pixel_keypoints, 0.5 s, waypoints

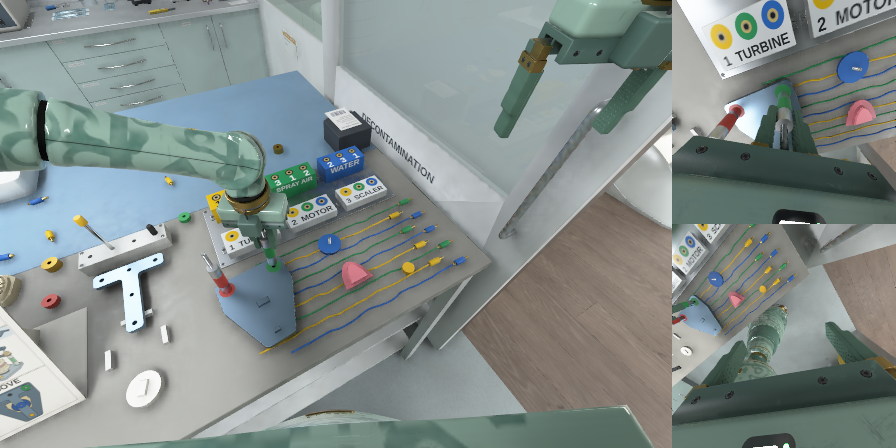R 253 -116 330, 0 63 78, 100 -5 4, 110. L -141 36 579, 1 62 78, 100 3 -4, 21. Base. Head -4 51. Camera 592, 0 -62 -78

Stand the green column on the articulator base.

R805152497663350498771343498 L416471517437530515423529514 B500501500
